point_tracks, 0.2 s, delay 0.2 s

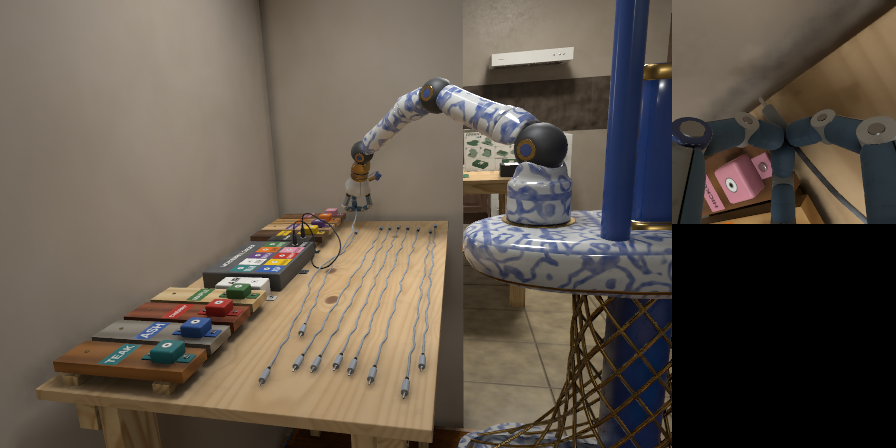R 68 -53 1694, -7 72 69, 13 70 -71, 4, tips 0 -9 131, 10 5 132, -9 4 133. Base. Camera 395, -6 -97 -23
0: (357.3, 182.6, 1.611)
1: (353.4, 206.2, 1.703)
2: (354.5, 210.7, 1.686)
3: (0.000, -0.009, 0.131)
4: (0.010, 0.005, 0.132)
5: (-0.009, 0.004, 0.133)
base: (0.000, 0.000, 0.000)

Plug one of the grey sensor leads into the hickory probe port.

0: (355.8, 173.3, 1.613)
1: (352.1, 200.2, 1.694)
2: (350.8, 203.2, 1.678)
3: (0.000, -0.007, 0.130)
4: (0.004, 0.002, 0.128)
5: (-0.003, 0.001, 0.129)
